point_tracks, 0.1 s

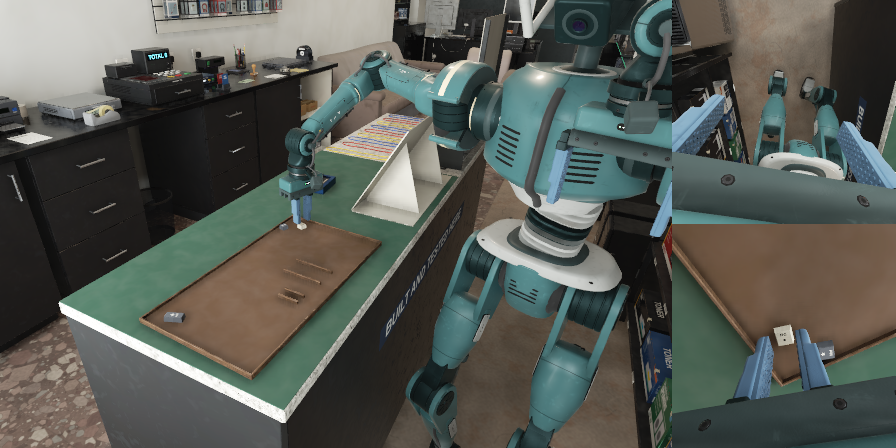R -91 -18 1189, -2 88 48, -73 31 -61, 24. L 334 -20 552, -2 88 48, -72 -35 61, 110. Base. Camera 1440, 2 -88 -48
0: (300.4, 174.6, 1.132)
1: (307.3, 213.7, 1.202)
2: (294.7, 218.6, 1.176)
10: (635.7, 111.0, 0.495)
11: (550.0, 191.3, 0.592)
12: (663.3, 225.2, 0.513)
base: (0.000, 0.000, 0.000)

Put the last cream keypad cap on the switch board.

0: (300.3, 176.3, 1.135)
1: (307.2, 215.2, 1.205)
2: (294.6, 220.1, 1.179)
10: (635.6, 111.1, 0.495)
11: (549.9, 191.4, 0.592)
12: (663.2, 225.2, 0.513)
